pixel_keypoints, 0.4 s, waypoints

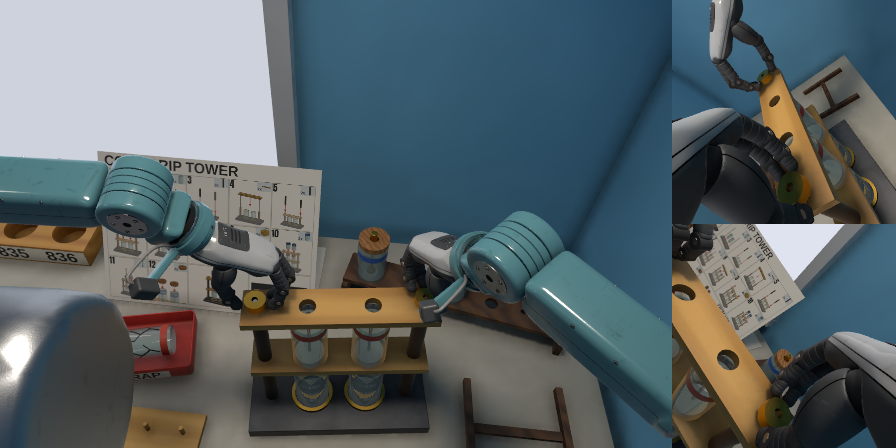R 119 97 713, -1 69 73, -34 -69 64, 30, tips 14 24 124, 23 69 125, 6 69 125. L -108 101 707, -1 68 73, -98 13 -14, 32, tips 15 -23 124, 24 -69 125, 6 -70 125. Base. Camera 894, 1 -68 -73

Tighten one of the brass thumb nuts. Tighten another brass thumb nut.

R601517500607616512568594489t500499499m500501500 L408521501404631483432589517t500501500i500499500m500499500
